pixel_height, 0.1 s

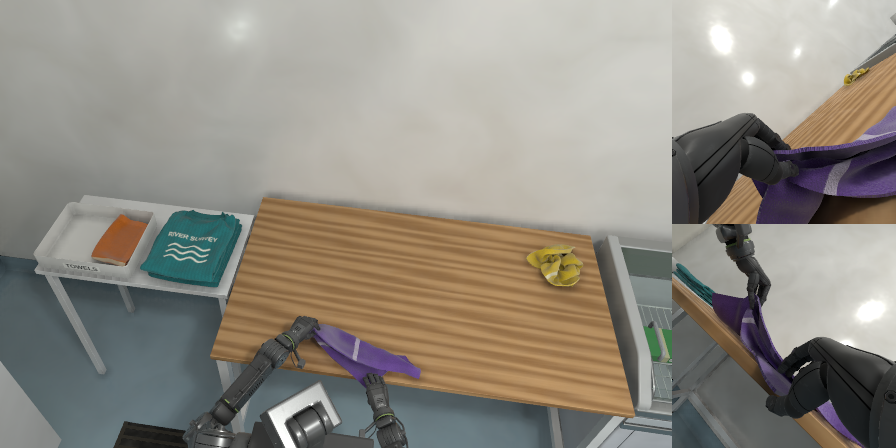R 154 1645 864, -18 67 72, -16 -74 65, 34, tips 13 18 105, 18 62 105, 4 66 105, -11 64 102, -23 66 92. L -15 1551 1015, 41 78 46, -43 62 -66, 3, tips 13 -28 105, 18 -43 106, 5 -43 107, -11 -39 102, -24 -40 92. Base. Camera 1651, 2 72 69, 100 -3 0

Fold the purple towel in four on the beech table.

R366383007500500500501t500498499i500502500m500497500r500500500l500499500 L315328100500500500497t505464482i497520490m499513493r500501500l500500500 B500500500
